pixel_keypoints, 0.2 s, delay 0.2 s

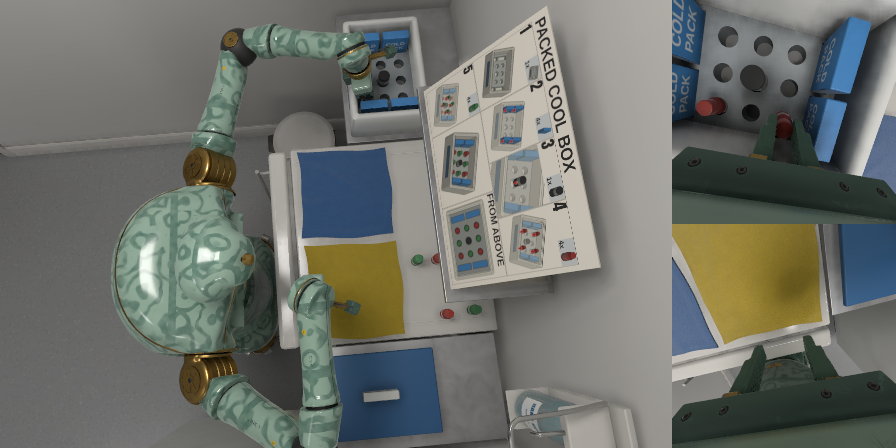R -48 186 1111, 0 21 98, 5 98 -21, 50. L 88 -363 1279, 26 18 95, 9 97 -20, 20. Base. Camera 1277, 0 -21 -98

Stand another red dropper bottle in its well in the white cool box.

R477613500478594500479639500 L522267501532304503531294499 B500500500
